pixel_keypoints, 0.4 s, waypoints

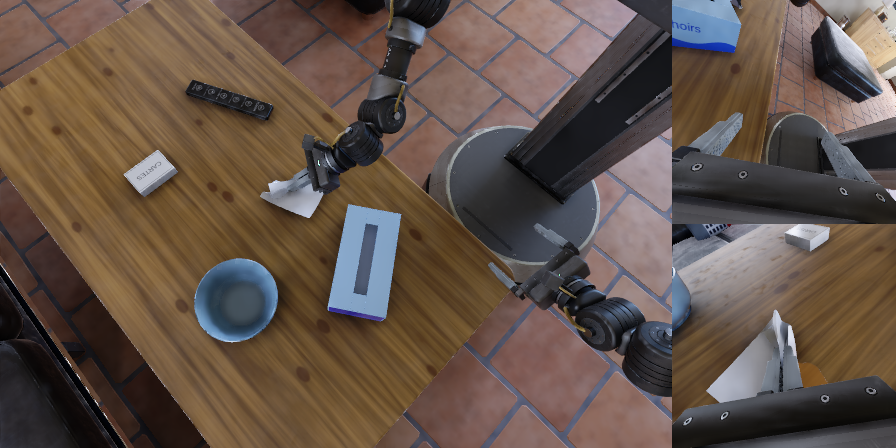R -105 -94 906, -76 37 53, -22 -92 32, 2. L 377 53 774, -35 -53 77, 73 -67 -14, 110. Camera 1308, 2 -33 -94

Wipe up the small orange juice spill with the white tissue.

R476372523442412522440404520 L725594501703505501654567501
